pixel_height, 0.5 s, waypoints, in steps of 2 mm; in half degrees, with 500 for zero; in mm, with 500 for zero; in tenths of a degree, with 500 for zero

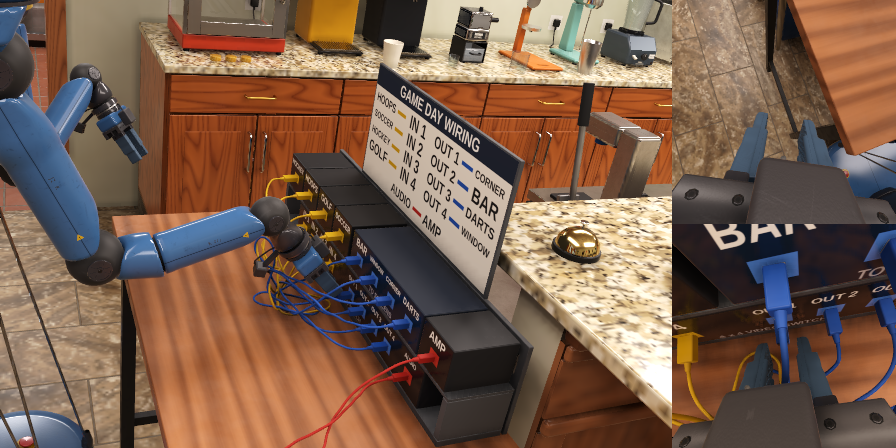R 98 784 1292, 62 75 24, 36 0 -93, 28. L -408 749 1764, 60 79 -7, -12 0 -99, 34. Base. Camera 1662, 6 44 89, 99 -14 0

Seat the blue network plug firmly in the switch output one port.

R337291431500500499500 L137154457 B500500500
